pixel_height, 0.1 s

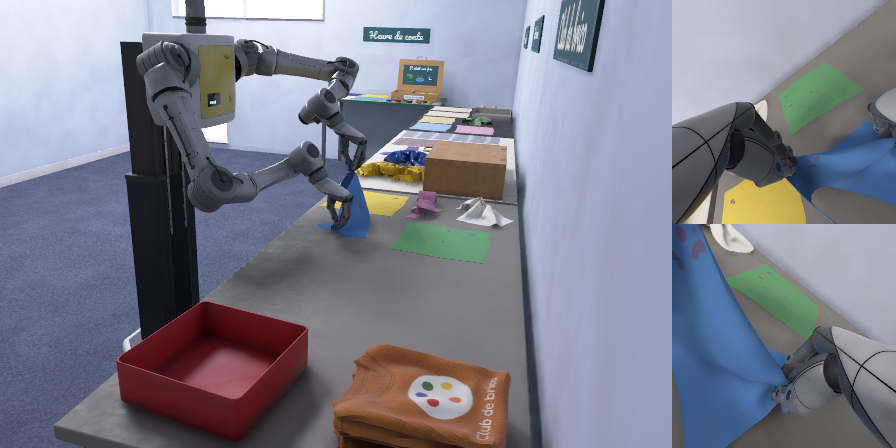R 28 550 1596, 2 100 -1, 93 -2 -37, 0, tips 17 42 134, 27 54 136, 3 51 135, -11 51 131. L 68 407 1758, 2 100 -1, -96 3 27, 0, tips 18 -45 135, 25 -52 135, 8 -54 136, -11 -52 132. Base. Camera 586, 1 33 94, 100 -3 0

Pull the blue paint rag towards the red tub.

R338219048499499500500t503531485i494483492m502491495r500500500 L352166179t504467484i495517492m498512494r500500500 B500500500
